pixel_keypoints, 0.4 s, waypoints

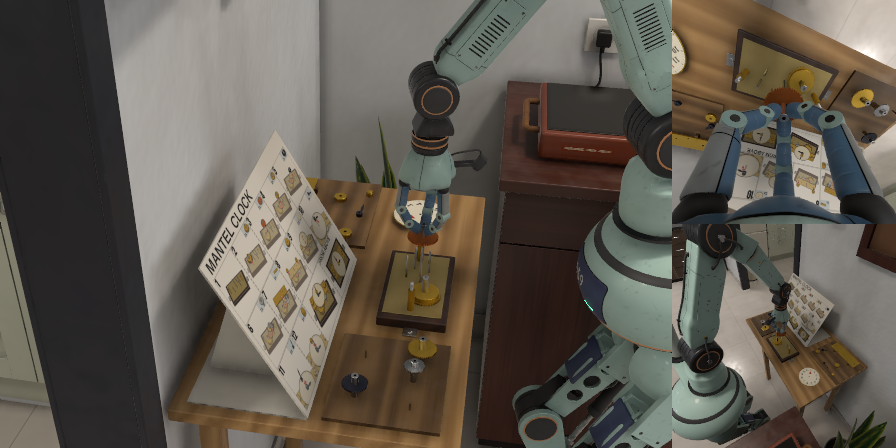R 150 1 1570, -1 84 55, -35 51 -79, 6, tips 0 -12 146, 10 5 147, -9 5 146. Base. Camera 1816, 0 -83 -55

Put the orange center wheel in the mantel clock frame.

R590415502588502501585510504t500509495i487491492m513493492
